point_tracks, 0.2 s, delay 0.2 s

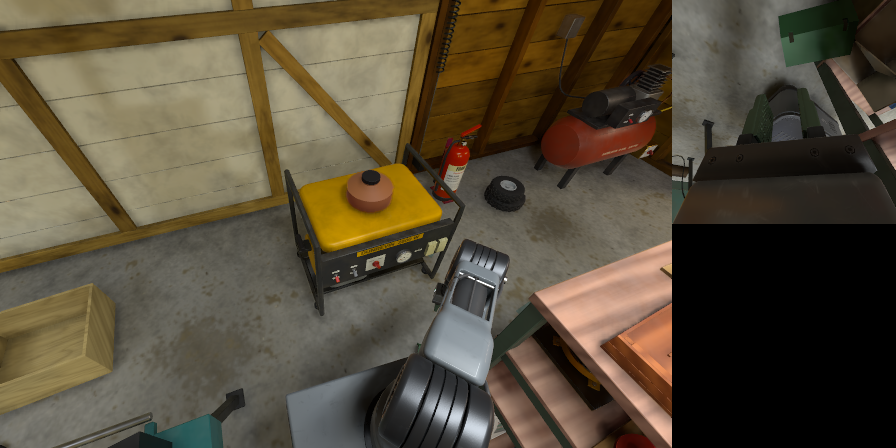R 377 294 1075, 0 67 74, 93 27 -24, 33. Base. Head -16 48. Camera 1437, 0 -67 -74
0: (451.8, 289.2, 0.986)
1: (434.5, 304.1, 1.082)
2: (449.8, 309.2, 1.069)
base: (0.000, 0.000, 0.000)
head: (-0.278, 0.838)

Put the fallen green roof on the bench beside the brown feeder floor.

0: (449.0, 294.3, 1.011)
1: (432.3, 308.5, 1.107)
2: (447.3, 313.4, 1.094)
